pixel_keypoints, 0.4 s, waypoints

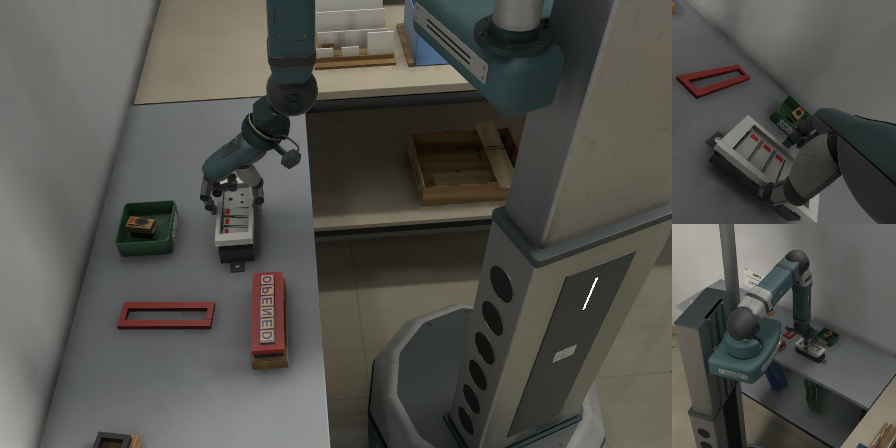R -171 -29 1045, 3 72 69, -100 7 -4, 37, tips 15 11 124, 15 80 125, 6 44 63. Base. Camera 779, -2 -70 -71

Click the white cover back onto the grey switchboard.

R388396510411479509387482509t501516499i501484498m500500500 B500500500
